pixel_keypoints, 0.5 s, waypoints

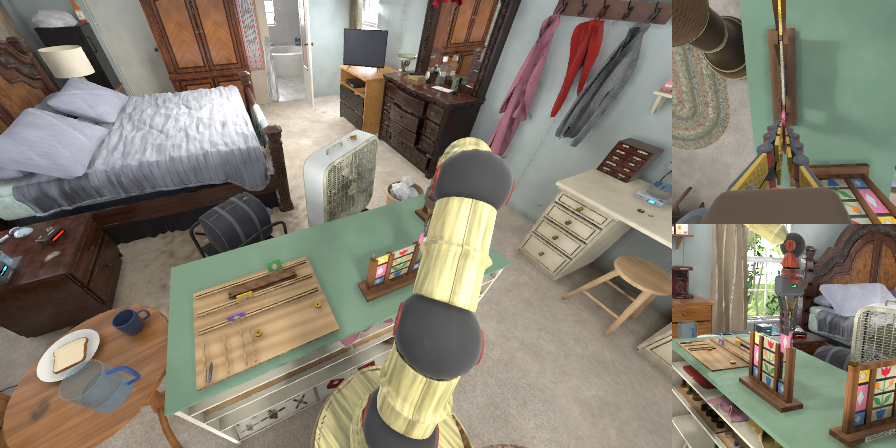R 349 25 961, 0 73 68, -40 -63 67, 3. Base. Camera 954, 0 -72 -69

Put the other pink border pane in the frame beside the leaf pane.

R594497564587532563585528554 B501500500
